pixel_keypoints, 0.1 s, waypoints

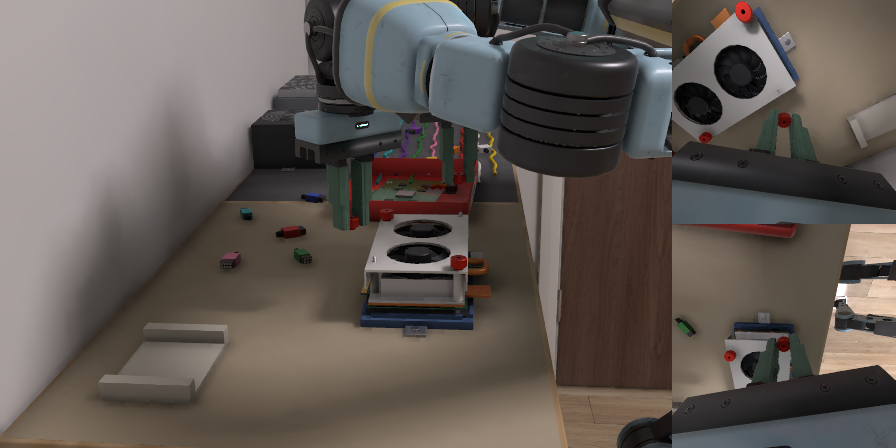R 159 -67 1141, 4 95 31, 99 -7 10, 16. L 17 -9 979, 3 95 31, -81 20 -55, 16. Base. Camera 409, -4 -95 -31

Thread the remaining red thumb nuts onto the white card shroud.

R624301478615443472631437485 L532342490530508489540495494 B500500500
